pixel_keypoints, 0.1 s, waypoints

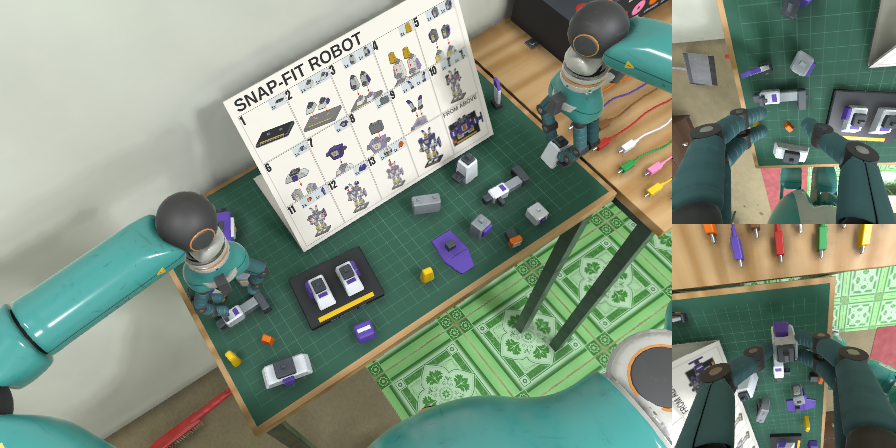R 367 -134 932, 13 49 86, 48 73 -49, 22, tips 0 -19 145, 12 20 147, -12 21 147. L -155 110 878, 9 48 87, 90 -41 13, 37, tips 0 28 145, 12 -27 147, -12 -26 147. Base. Camera 898, -12 -47 -88

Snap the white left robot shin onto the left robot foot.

R695322466677388466688406473t500510497i500492498m500493498 L378558499415594500383616501t500500500i500500500m500500499 B500500500
